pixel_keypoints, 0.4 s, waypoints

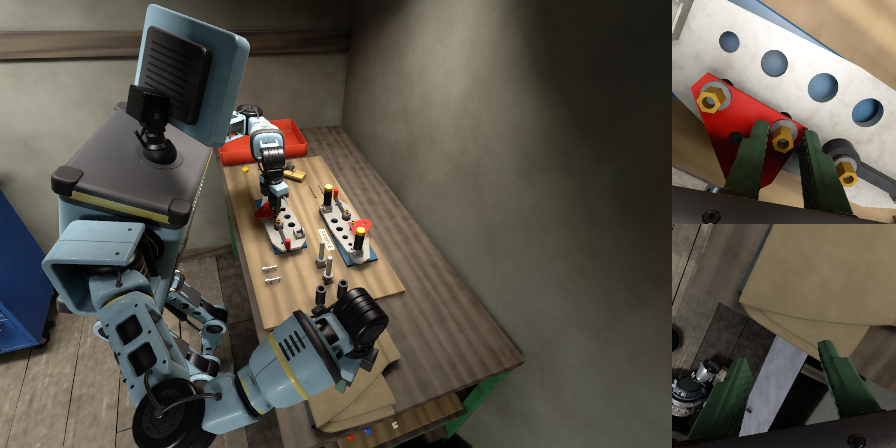R 23 305 713, -8 74 67, 45 -57 69, 52. L -220 -58 1253, -8 74 67, 65 55 -53, 25. Base. Camera 903, 9 -74 -67

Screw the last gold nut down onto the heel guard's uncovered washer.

L437433500441476507436473493 B500500500
